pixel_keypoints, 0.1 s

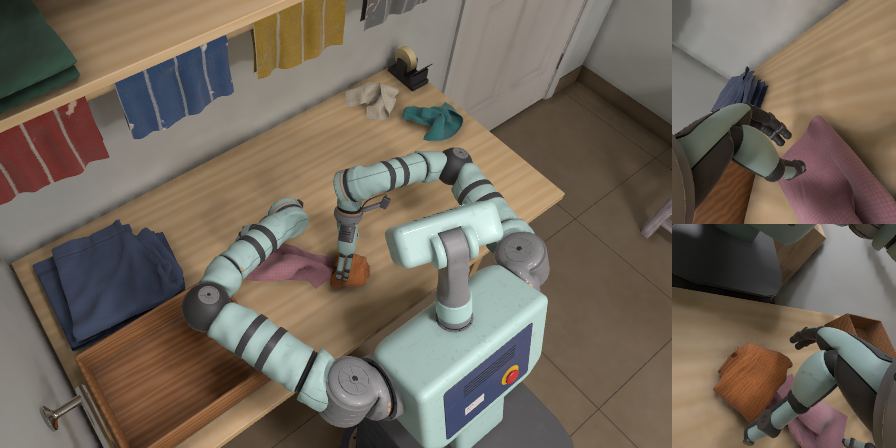R 31 76 1356, 3 41 91, -23 89 -40, 81, tips 13 -23 97, 18 101 97, 3 102 98. L -199 59 1406, -1 57 82, 98 18 -11, 32, tips 13 -17 105, 18 -61 105, 3 -61 105. Base. Camera 2052, 2 -56 -83

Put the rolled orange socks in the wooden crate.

R512519505516520504507576504t500499500i500499500m500500500 L414494502432538502409532502t500500500i501500500m500500500 B500500500
